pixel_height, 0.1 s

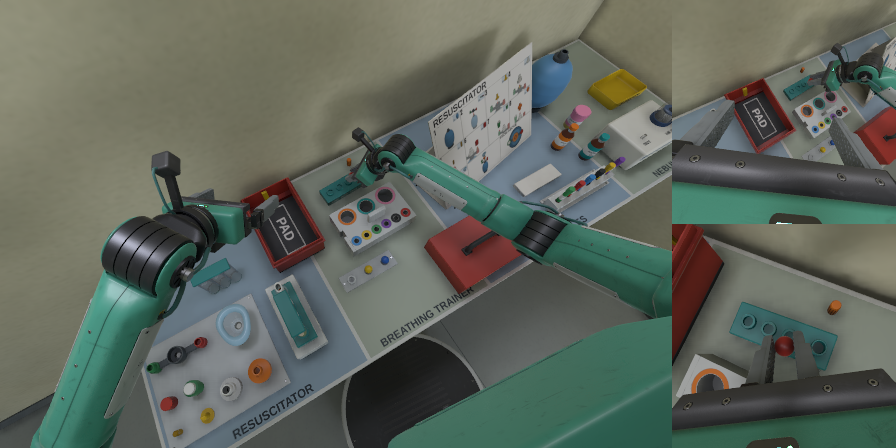R 10 811 527, -51 82 26, 46 0 89, 22. L -188 473 264, 17 68 71, 98 -7 -18, 110. Base. Camera 895, -4 91 41, 100 5 0

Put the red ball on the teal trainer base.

R351174076500500500497 L239198422500500500500 B500500500
